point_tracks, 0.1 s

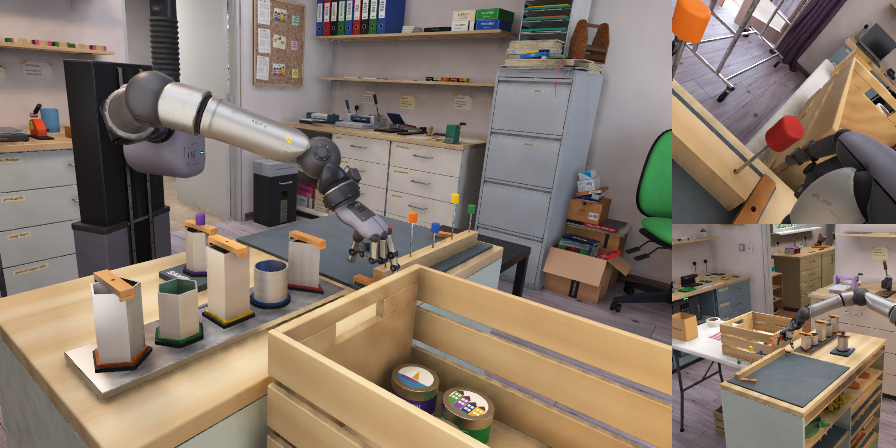R 64 69 792, 5 92 40, 75 23 -62, 57, tips 13 -8 104, 13 86 105, 5 36 62, -8 34 55. Base. Camera 340, 5 -96 -28
0: (371.0, 197.6, 0.744)
1: (355.0, 257.7, 0.815)
2: (391.1, 270.3, 0.768)
3: (0.013, -0.008, 0.104)
4: (0.013, 0.086, 0.105)
5: (0.005, 0.036, 0.062)
6: (-0.008, 0.034, 0.055)
base: (0.000, 0.000, 0.000)

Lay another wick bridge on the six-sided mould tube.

0: (370.7, 200.1, 0.745)
1: (354.9, 259.9, 0.817)
2: (390.8, 272.6, 0.769)
3: (0.012, -0.007, 0.104)
5: (0.005, 0.037, 0.062)
6: (-0.008, 0.034, 0.056)
